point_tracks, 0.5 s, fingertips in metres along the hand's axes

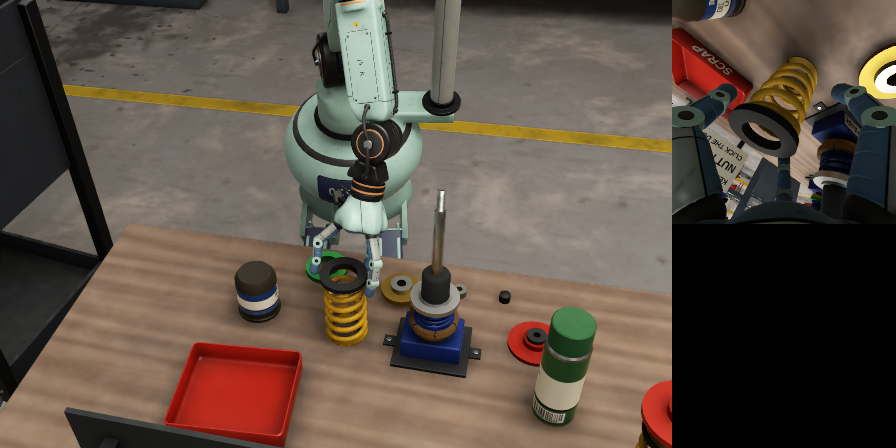R 27 90 1376, -18 93 33, 98 17 5, 115, tips 0 -66 147, 57 33 147, -57 33 147. Base. Camera 1097, -4 -76 -65
0: (362.0, 210.9, 1.336)
1: (313.2, 266.1, 1.372)
2: (386.0, 278.3, 1.379)
3 thumb: (0.000, -0.066, 0.147)
4 index: (0.057, 0.033, 0.147)
5 middle: (-0.057, 0.033, 0.147)
base: (0.000, 0.000, 0.000)

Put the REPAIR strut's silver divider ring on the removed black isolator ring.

0: (392.2, 171.5, 1.333)
1: (343.0, 230.3, 1.359)
2: (416.4, 240.2, 1.375)
4 index: (0.058, 0.033, 0.147)
